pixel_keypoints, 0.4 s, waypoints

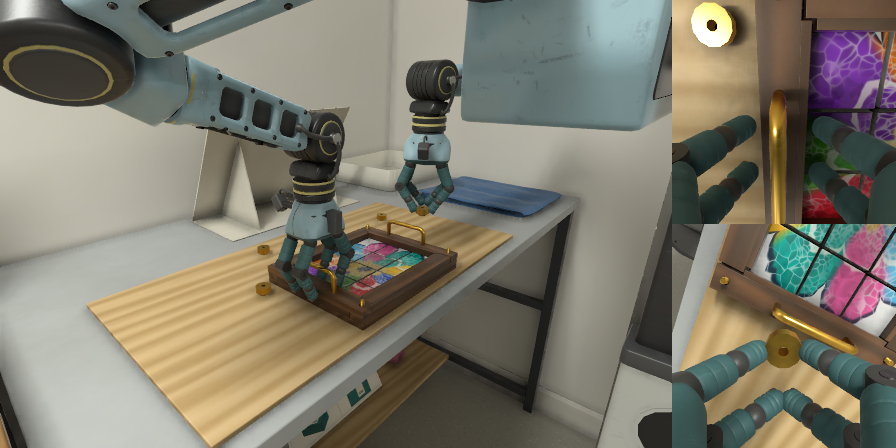R 167 -39 758, 1 94 34, -96 -9 27, 18, tips 19 -17 130, 19 17 130, -19 5 127, -19 -6 126. L -29 89 612, 1 94 34, 70 -25 67, 37, tips 18 26 131, 19 -26 131, -19 -26 131, -19 26 131. Base. Camera 332, -1 -94 -34

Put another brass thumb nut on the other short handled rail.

R590373500592469502580467497t500513496i500478490m500491496r500509496 L467408463487520461451533470t500499500i500500501r500500500 B500500500
